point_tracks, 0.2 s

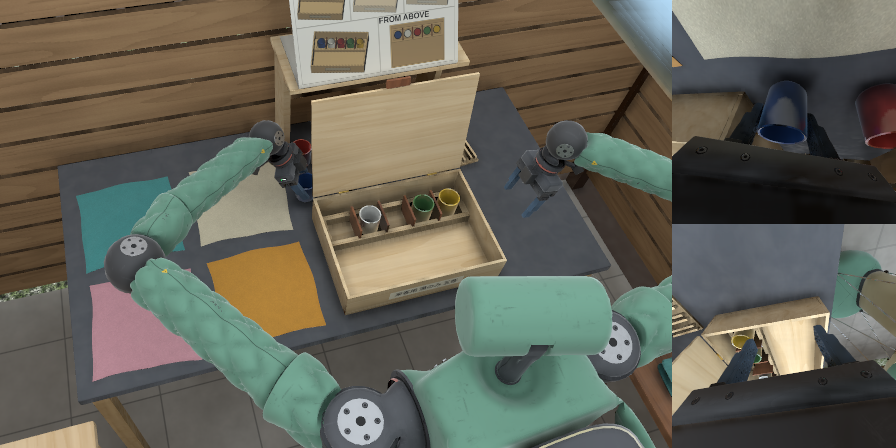R 454 -62 1581, -31 60 74, 35 79 -50, 80. L -83 -105 1745, 43 53 73, 8 -83 56, 57. Base. Camera 1450, 7 -55 -83
0: (544.0, 165.7, 1.493)
1: (507.9, 182.8, 1.606)
2: (527.5, 213.7, 1.556)
10: (283.1, 158.4, 1.658)
11: (306.2, 173.9, 1.767)
12: (303.1, 196.2, 1.723)
base: (0.000, 0.000, 0.000)

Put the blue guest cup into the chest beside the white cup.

0: (544.1, 165.8, 1.492)
1: (507.9, 182.8, 1.606)
2: (527.6, 213.7, 1.556)
10: (280.2, 153.9, 1.639)
11: (303.7, 170.4, 1.747)
12: (300.6, 191.7, 1.706)
base: (0.000, 0.000, -0.001)
